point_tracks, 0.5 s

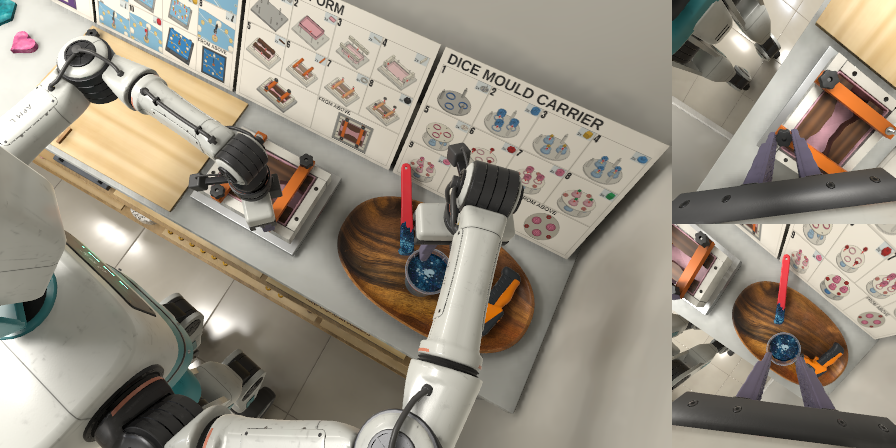R 177 48 778, 0 33 94, 100 1 -1, 45. L -142 -12 937, 0 33 94, -25 -91 32, 28. Base. Camera 962, 0 -33 -94
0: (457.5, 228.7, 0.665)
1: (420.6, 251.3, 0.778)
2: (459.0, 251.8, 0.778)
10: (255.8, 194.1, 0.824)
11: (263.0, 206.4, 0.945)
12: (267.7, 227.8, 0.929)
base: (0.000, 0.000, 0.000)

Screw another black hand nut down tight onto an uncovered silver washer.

0: (457.7, 228.5, 0.665)
1: (420.8, 251.1, 0.778)
2: (459.2, 251.7, 0.778)
10: (256.3, 193.8, 0.824)
11: (267.8, 203.0, 0.947)
12: (263.6, 230.8, 0.927)
